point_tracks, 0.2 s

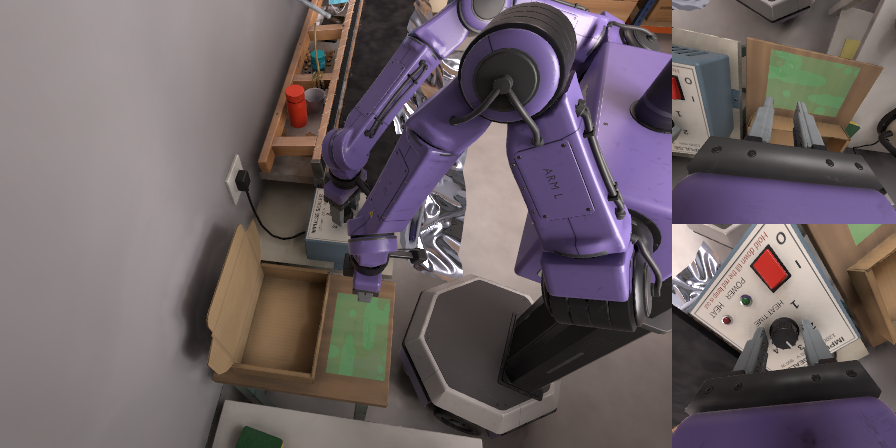R 22 -29 942, 1 55 83, -62 66 -43, 48. L 62 133 822, 2 55 84, -14 83 -54, 30. Camera 882, -2 -55 -83
0: (344.6, 178.0, 0.842)
1: (352.9, 201.7, 0.956)
2: (335.4, 220.4, 0.927)
10: (368.1, 260.2, 0.722)
11: (363.7, 298.9, 0.809)
12: (366.2, 276.7, 0.836)

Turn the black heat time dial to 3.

0: (344.7, 178.1, 0.842)
1: (353.0, 201.6, 0.956)
2: (335.3, 220.4, 0.927)
10: (367.9, 260.1, 0.722)
11: (363.6, 298.8, 0.808)
12: (366.0, 276.6, 0.835)
